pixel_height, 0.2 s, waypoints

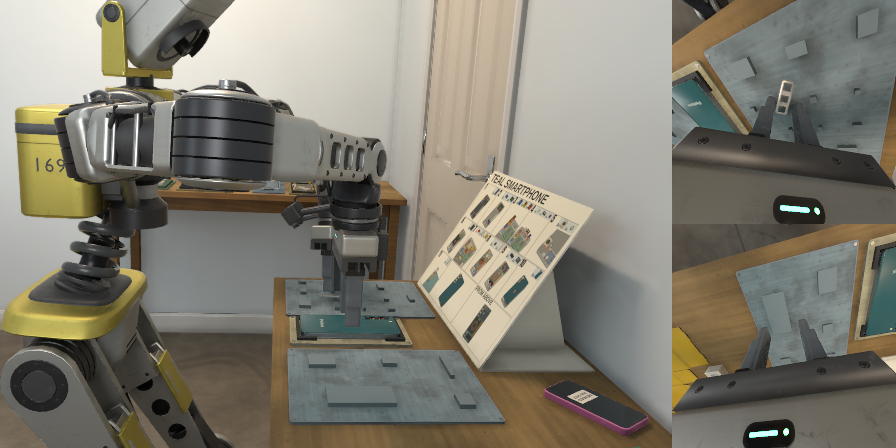R 35 300 789, 1 100 0, -10 0 99, 40. L 14 396 1181, 3 97 -26, 47 22 86, 26. Base. Camera 423, 1 22 98, 100 -5 0

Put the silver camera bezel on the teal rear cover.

R349311127499500500500 L332285028500500500500 B500500500
